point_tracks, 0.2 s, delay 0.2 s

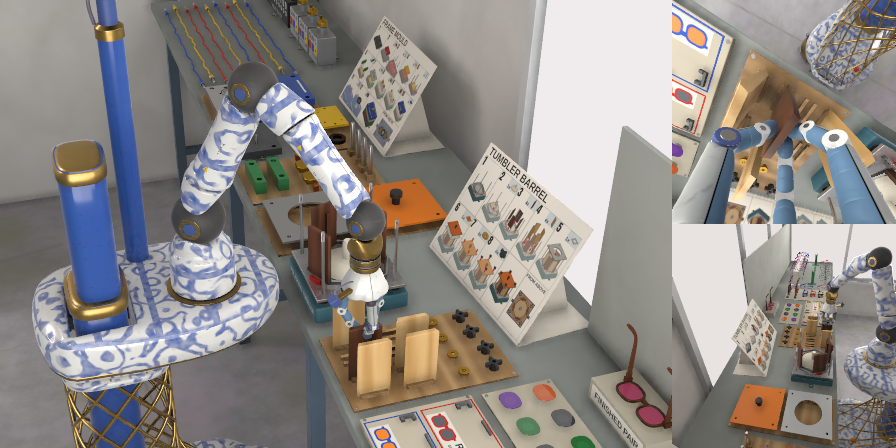R 56 207 1984, 0 85 53, -31 -50 81, 10, tips 0 -16 146, 10 7 145, -8 7 145. Base. Camera 1349, 0 -85 -53
0: (363.9, 277.3, 1.921)
1: (365.8, 330.9, 1.972)
2: (360.7, 322.1, 1.996)
3: (0.000, -0.016, 0.146)
4: (0.010, 0.007, 0.145)
5: (-0.008, 0.007, 0.145)
base: (0.000, 0.000, 0.000)

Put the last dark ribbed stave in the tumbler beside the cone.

0: (364.4, 256.6, 1.899)
1: (365.5, 309.9, 1.954)
2: (362.1, 304.1, 1.970)
3: (0.000, -0.002, 0.140)
4: (-0.001, -0.004, 0.137)
5: (0.002, -0.005, 0.137)
